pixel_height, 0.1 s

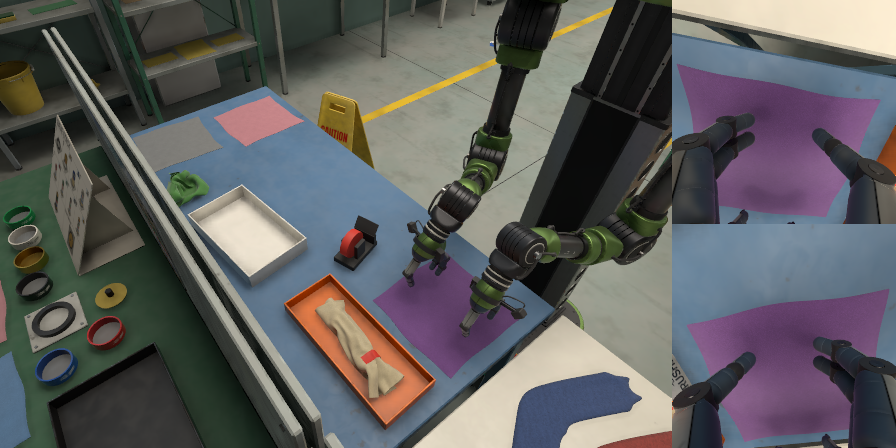R 200 890 667, 0 100 -1, 85 0 53, 63, tips 0 -40 146, 12 40 147, -12 40 147. L 306 889 527, 0 100 0, -76 0 -66, 62, tips 0 40 145, 12 -40 146, -12 -39 147. Base. Camera 944, -2 72 69, 100 3 0

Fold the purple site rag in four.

R424274052500500500499t500500500i500500500m500500500 L477320053500500500499t500500500i500500500m500500500 B500500500
